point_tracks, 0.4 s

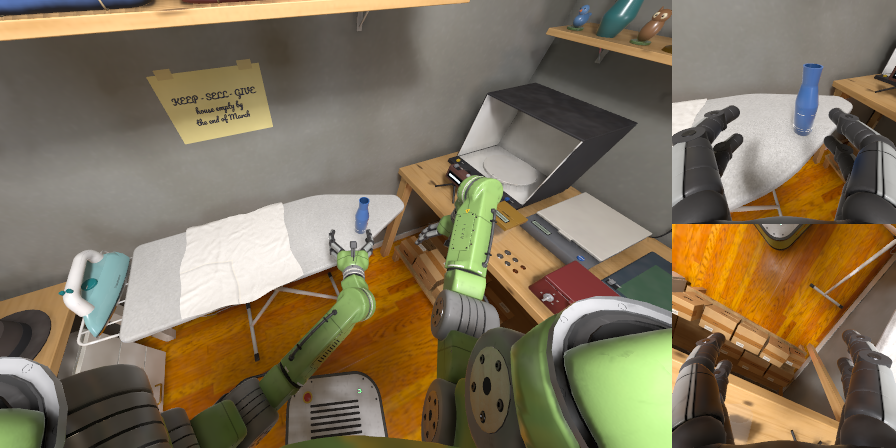R 350 82 747, -1 63 78, -83 -44 34, 126, tips 18 -74 147, 18 74 147, -18 74 147, -18 -74 147. L 48 44 747, 0 -60 80, 100 0 0, 100, tips 18 58 147, 18 -58 147, -18 -58 147, -18 58 147. Base. Camera 1622, 0 -63 -78
0: (455.5, 225.3, 0.653)
1: (462.6, 258.3, 0.721)
2: (419.1, 237.4, 0.772)
3: (0.018, -0.074, 0.147)
4: (0.018, 0.074, 0.147)
5: (-0.018, 0.074, 0.147)
6: (-0.018, -0.074, 0.147)
10: (351.8, 263.0, 0.651)
11: (367.5, 236.1, 0.747)
12: (331.5, 236.2, 0.747)
13: (0.018, 0.058, 0.147)
14: (0.018, -0.058, 0.147)
15: (-0.018, -0.058, 0.147)
16: (-0.018, 0.058, 0.147)
base: (0.000, 0.000, 0.000)

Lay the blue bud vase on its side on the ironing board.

0: (458.0, 225.9, 0.654)
1: (464.9, 259.1, 0.721)
2: (421.4, 237.9, 0.773)
10: (366.8, 255.4, 0.703)
11: (380.0, 230.3, 0.796)
12: (346.2, 230.3, 0.796)
